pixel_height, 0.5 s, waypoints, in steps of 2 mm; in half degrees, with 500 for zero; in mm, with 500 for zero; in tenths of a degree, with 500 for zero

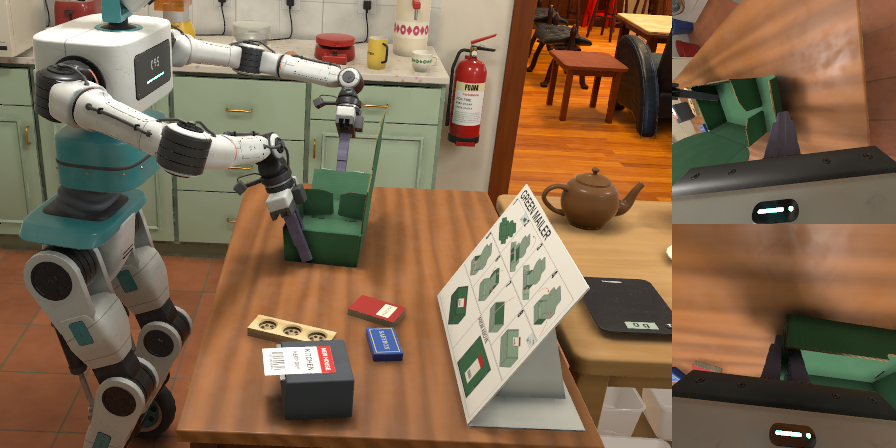R -28 793 1583, 37 93 -5, 13 1 99, 9. L 48 737 1952, -7 83 -56, 11 56 82, 0. Base. Camera 1614, 2 41 91, 100 -5 0

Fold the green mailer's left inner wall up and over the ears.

R306254409501500500491 L339172441497500500552 B500500500
